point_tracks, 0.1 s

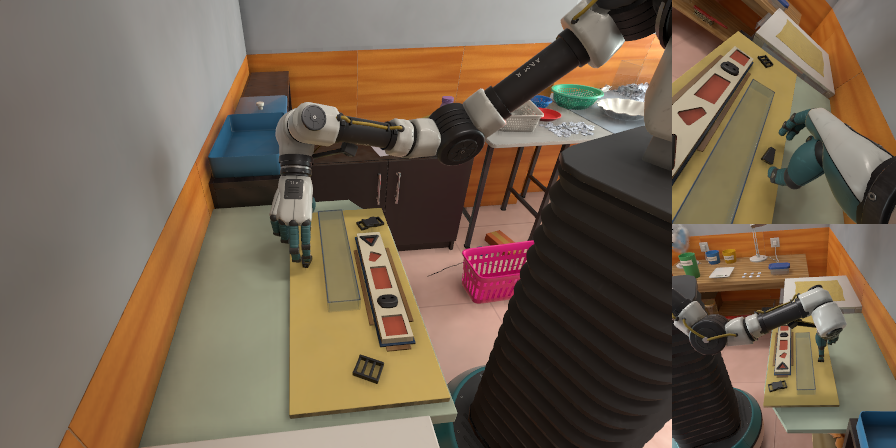R -63 42 734, 2 81 58, -6 58 -81, 52, tips 15 14 124, 24 81 125, 6 81 125, -10 40 66, -22 39 60. Base. Camera 1371, -2 -81 -58
0: (298.9, 192.3, 0.664)
1: (305.8, 233.2, 0.763)
2: (300.9, 256.1, 0.705)
3: (0.015, 0.014, 0.124)
4: (0.024, 0.081, 0.125)
5: (0.006, 0.081, 0.125)
6: (-0.010, 0.040, 0.066)
7: (-0.022, 0.039, 0.060)
base: (0.000, 0.000, 0.000)

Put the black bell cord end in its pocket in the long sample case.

0: (299.1, 193.4, 0.666)
1: (305.8, 233.9, 0.766)
2: (300.8, 257.0, 0.707)
3: (0.015, 0.012, 0.124)
4: (0.024, 0.080, 0.125)
5: (0.006, 0.080, 0.125)
6: (-0.010, 0.040, 0.065)
